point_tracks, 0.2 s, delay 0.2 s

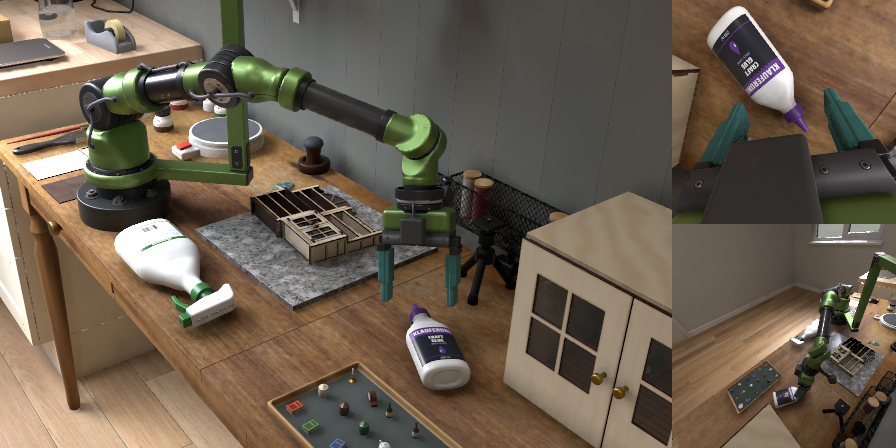R 118 99 1162, 1 99 15, -94 -4 33, 84. Camera 712, 1 -88 -48
0: (418.7, 209.3, 1.144)
1: (454.4, 295.6, 1.145)
2: (383.0, 290.4, 1.180)

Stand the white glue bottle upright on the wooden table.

0: (420.1, 211.6, 1.142)
1: (460.0, 294.8, 1.153)
2: (386.1, 297.5, 1.157)
